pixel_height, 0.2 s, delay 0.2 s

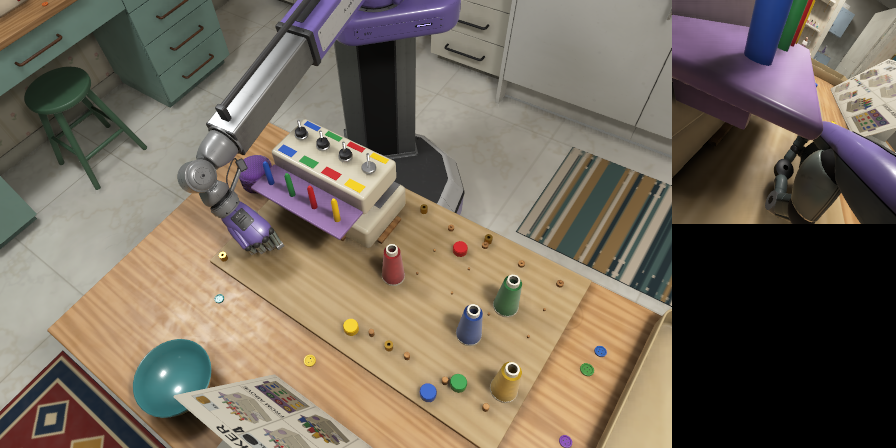R -264 1005 676, 15 98 14, 69 0 -73, 4, tips 18 30 104, 18 65 105, 7 33 77, -8 29 70, -17 31 62. Base. Camera 1037, -9 81 58, 99 11 0

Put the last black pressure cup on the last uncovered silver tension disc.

R265228120500518500497t499501499i501497499m500500500r500500499l500500501
